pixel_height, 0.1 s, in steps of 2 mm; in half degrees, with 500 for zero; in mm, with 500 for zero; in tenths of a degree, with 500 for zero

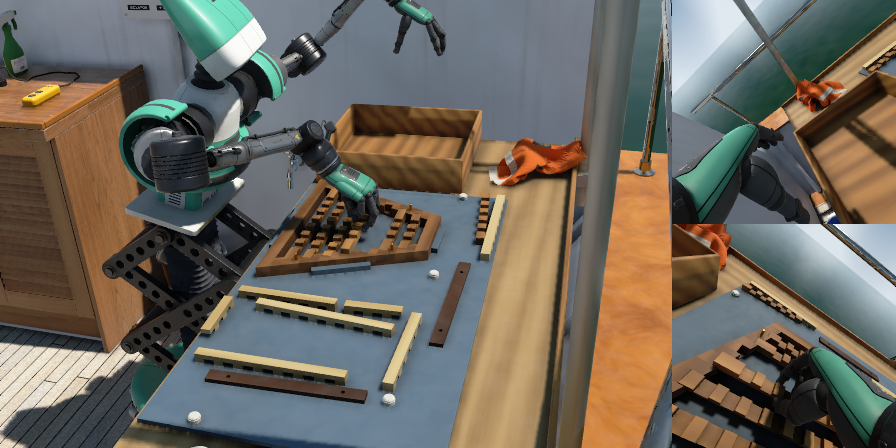R 13 779 1453, 4 100 9, 95 -1 -33, 0, tips 14 33 124, 21 61 126, 6 34 76, -12 63 122, -19 33 63. L 187 576 2001, 0 100 0, -95 0 32, 96, tips 15 12 123, 21 -106 124, 4 -106 125, -12 -107 122, -28 -104 102. Base. Camera 1677, -3 48 88, 100 6 0

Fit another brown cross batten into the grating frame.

R362218447500500500499t501508498i500494498m500500501r500499500l500500500 B500500500
